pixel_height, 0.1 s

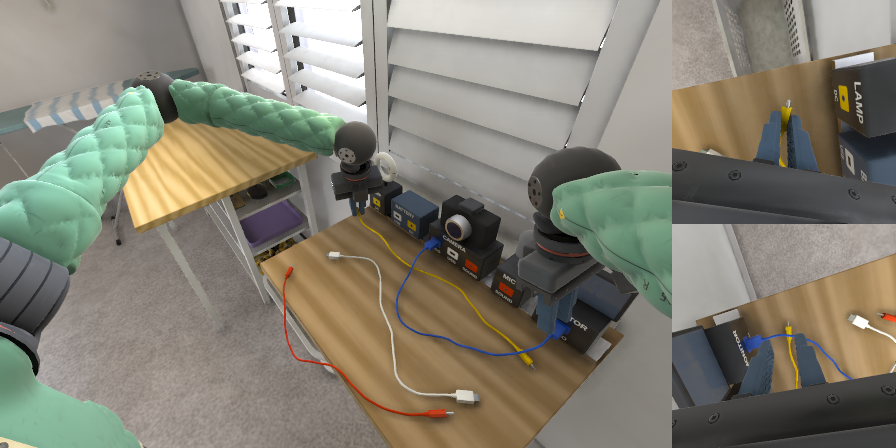R 264 441 279, 10 98 -18, -87 0 -49, 25. L -4 515 669, -3 98 20, 99 0 17, 9. Camera 575, -7 64 77, 99 12 0

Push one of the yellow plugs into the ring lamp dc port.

R554317134 L357208062500520500491
